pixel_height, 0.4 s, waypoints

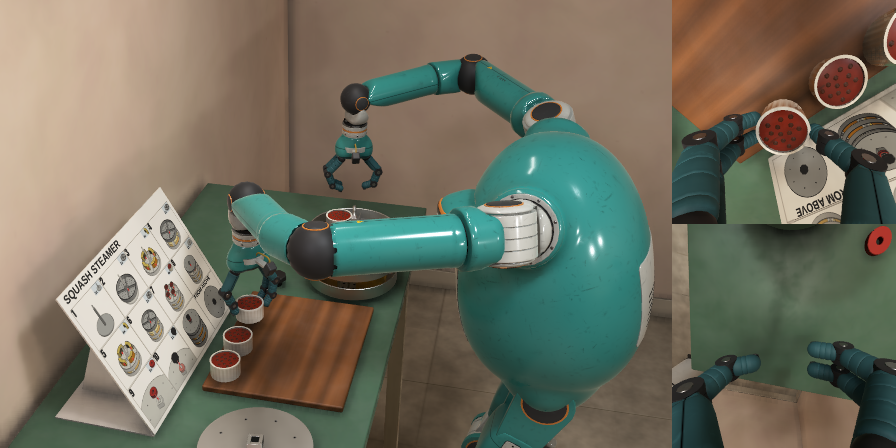R 57 994 1937, -1 100 0, -100 -1 -9, 45, tips 0 -32 130, 12 31 131, -12 31 131. L -158 1026 1488, -1 100 0, -79 -1 -61, 50, tips 0 34 146, 12 -33 147, -12 -33 147. Base. Camera 1097, 1 49 87, 100 -2 0

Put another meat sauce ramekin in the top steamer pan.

R352188104501499500501t500499500i500500500m500500500 L263267142500499500485t500487497i500511498m500512498 B500500500
